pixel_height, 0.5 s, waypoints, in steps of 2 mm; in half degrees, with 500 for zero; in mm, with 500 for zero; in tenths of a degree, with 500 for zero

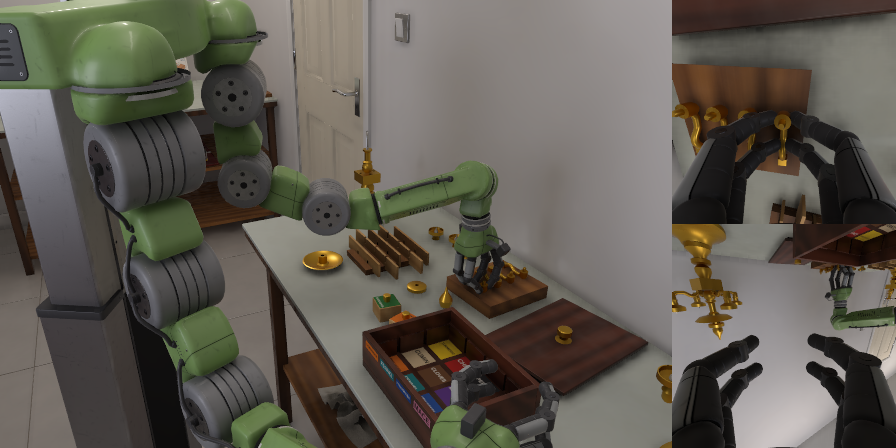R 209 491 560, 62 0 78, -78 0 62, 54, tips 18 -35 146, 18 35 147, -18 35 147, -18 -34 147. L 302 667 1117, 12 99 7, -87 14 -48, 12, tips 18 13 146, 18 -15 146, -18 -10 146, -18 8 146. Base. Camera 1495, -1 42 91, 100 2 0

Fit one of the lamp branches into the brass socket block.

R513390502501501500501t500500500i500500500m500501500r500500500 L472250450500500500488t500484493i500524488m500525486r500475486 B500500500
